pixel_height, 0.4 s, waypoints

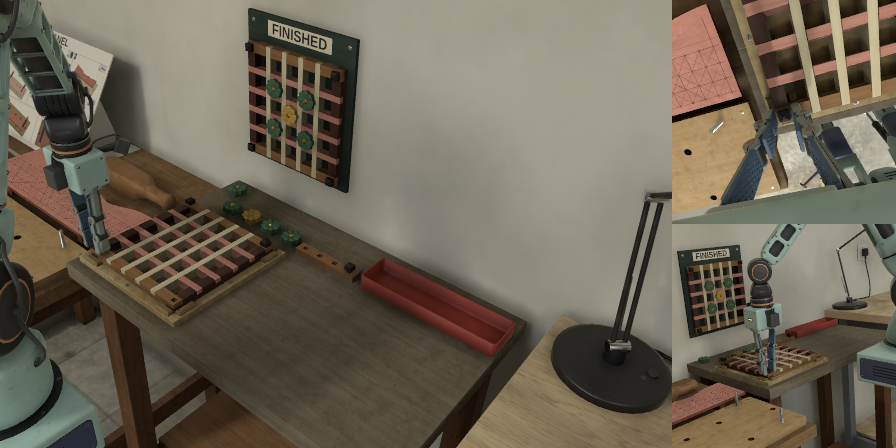R -403 674 950, 5 100 2, 77 -2 -63, 23. Base. Camera 725, 3 55 84, 100 -5 0

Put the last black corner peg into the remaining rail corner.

R094230067500500500500 B500500500
